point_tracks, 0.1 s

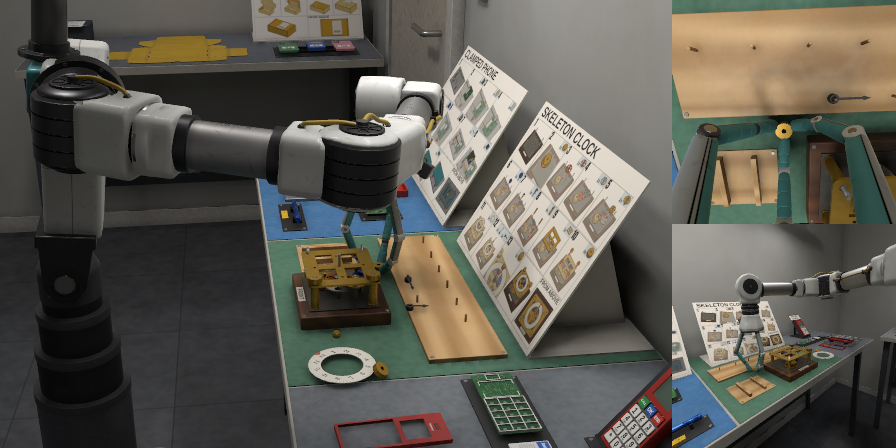R 72 71 1574, 1 93 38, -42 35 -84, 17, tips 0 -16 198, 13 8 199, -11 7 198. Camera 683, -1 -92 -38
0: (377.3, 199.0, 1.529)
1: (380.4, 259.8, 1.590)
2: (372.3, 267.9, 1.559)
3: (0.000, -0.016, 0.198)
4: (0.013, 0.008, 0.199)
5: (-0.011, 0.007, 0.198)

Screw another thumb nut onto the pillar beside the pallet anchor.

0: (377.6, 184.0, 1.518)
1: (378.3, 247.2, 1.574)
2: (375.1, 252.2, 1.554)
3: (0.000, -0.007, 0.195)
4: (0.001, 0.001, 0.194)
5: (0.000, 0.000, 0.194)
